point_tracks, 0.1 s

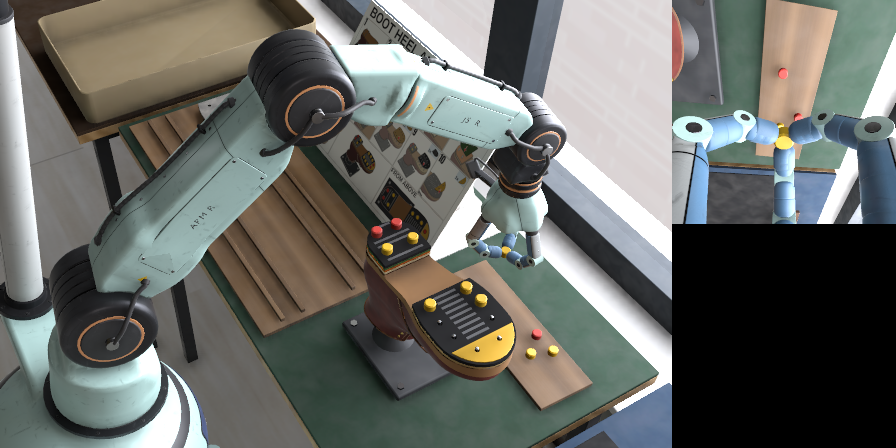R 259 48 1335, 1 69 72, 99 -8 7, 11, tips 0 -14 131, 12 6 131, -11 7 131. Base. Camera 1947, 1 -70 -72
0: (515.1, 198.6, 1.248)
1: (494.0, 255.1, 1.334)
2: (513.8, 253.4, 1.336)
3: (0.000, -0.014, 0.131)
4: (0.012, 0.006, 0.131)
5: (-0.011, 0.007, 0.131)
base: (0.000, 0.000, 0.000)

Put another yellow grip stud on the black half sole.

0: (511.1, 192.1, 1.185)
1: (492.3, 251.1, 1.272)
2: (506.0, 251.4, 1.271)
3: (0.000, -0.009, 0.129)
4: (0.005, 0.002, 0.127)
5: (-0.004, 0.003, 0.127)
